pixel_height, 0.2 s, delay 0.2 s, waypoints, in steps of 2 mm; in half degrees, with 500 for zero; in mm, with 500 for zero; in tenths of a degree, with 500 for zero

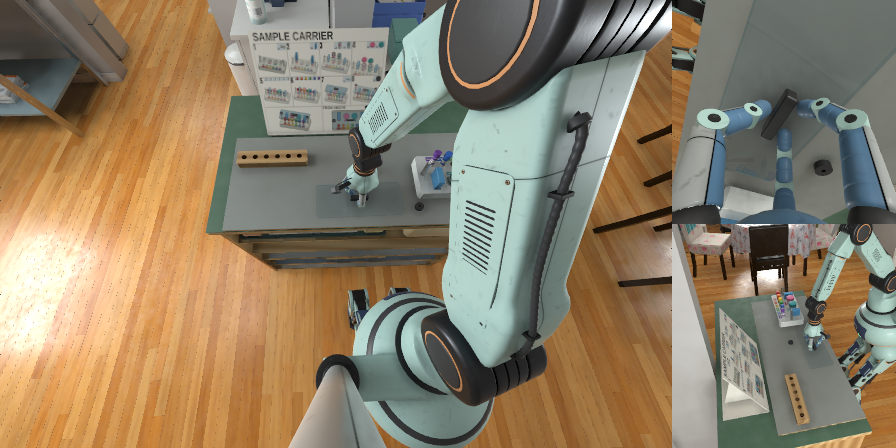R 75 643 350, 1 100 0, -4 0 100, 31, tips 0 -24 147, 21 12 147, -20 12 146. Base. Camera 1493, 0 93 36, 100 0 0

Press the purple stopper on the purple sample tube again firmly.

R358193428500501500501t500500500i500500499m500500500 B500500500
